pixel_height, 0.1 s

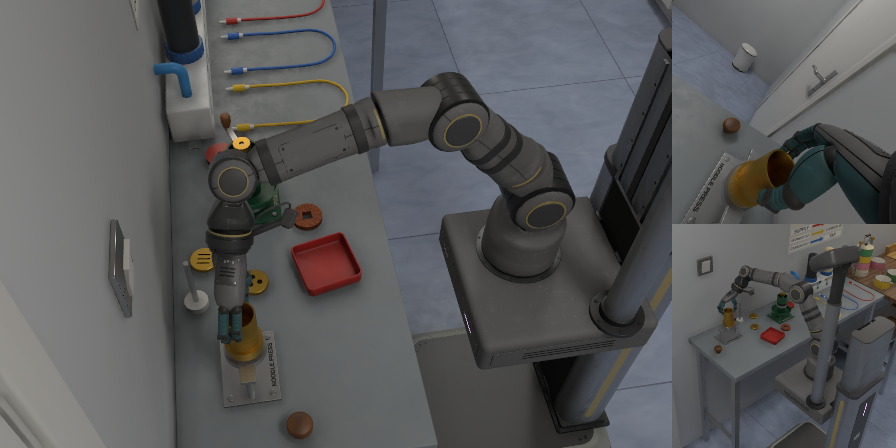R -150 959 579, 0 100 1, -15 1 -99, 47, tips 13 9 105, 18 69 106, 4 68 105. Base. Camera 1118, -1 79 62, 100 1 0

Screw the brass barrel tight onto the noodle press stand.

R238317159500523500491t500510499i500494500m500498500 B500500500
